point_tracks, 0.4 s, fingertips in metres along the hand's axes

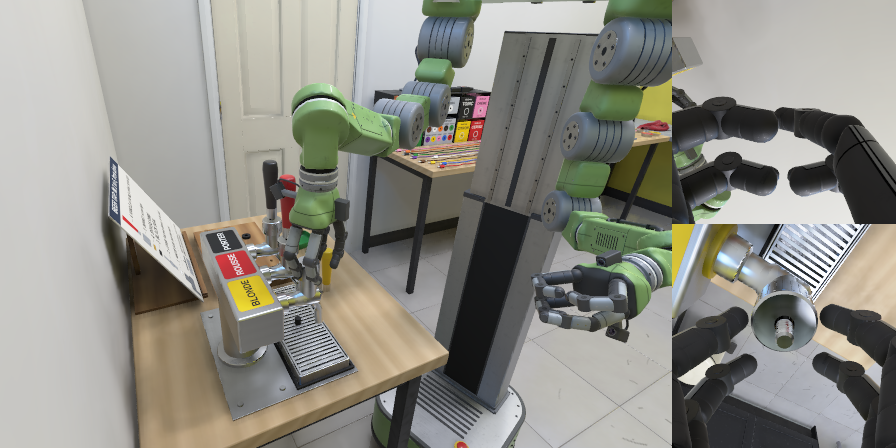R -33 73 654, -4 89 45, 48 -38 79, 46, tips 19 -30 146, 18 32 147, -18 28 146, -18 -28 146. L 282 121 501, -91 28 -29, 33 10 -94, 0, tips 0 0 147, 18 -11 108, -18 -11 108, -18 11 108. Base. Camera 605, 4 -89 -45
0: (317.1, 201.7, 0.600)
1: (305.4, 274.7, 0.628)
2: (325.2, 256.9, 0.680)
3 thumb: (0.019, -0.030, 0.146)
4 index: (0.018, 0.032, 0.147)
5 middle: (-0.018, 0.028, 0.146)
6 ring: (-0.018, -0.028, 0.146)
10: (611.5, 284.6, 0.536)
11: (554.8, 317.1, 0.492)
12: (541.8, 312.2, 0.511)
13 thumb: (0.000, 0.000, 0.147)
14 index: (0.018, -0.011, 0.108)
15 middle: (-0.018, -0.011, 0.108)
16 ring: (-0.018, 0.011, 0.108)
base: (0.000, 0.000, 0.000)

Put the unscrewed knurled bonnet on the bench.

0: (308.3, 203.7, 0.592)
1: (288.5, 269.2, 0.640)
2: (326.8, 267.2, 0.650)
4 index: (0.018, 0.031, 0.147)
5 middle: (-0.018, 0.029, 0.146)
6 ring: (-0.018, -0.030, 0.146)
10: (611.7, 284.6, 0.536)
11: (554.9, 317.1, 0.492)
12: (541.9, 312.2, 0.511)
14 index: (0.018, -0.012, 0.109)
15 middle: (-0.018, -0.012, 0.108)
16 ring: (-0.018, 0.011, 0.109)
